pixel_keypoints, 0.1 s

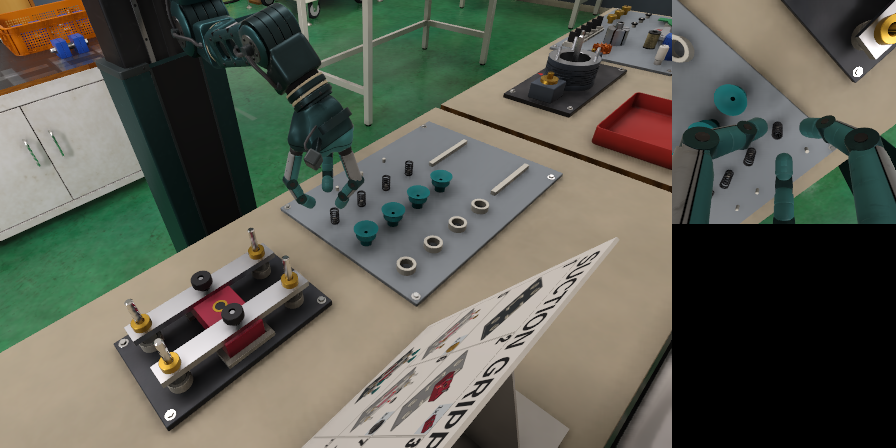R -16 -47 686, 4 76 64, -83 -33 45, 37, tips 0 -27 152, 23 13 152, -23 13 152. Base. Camera 1350, -6 -75 -66

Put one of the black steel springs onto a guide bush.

R491358537512463534481447534t500501500i500500500m500500500 B500500500
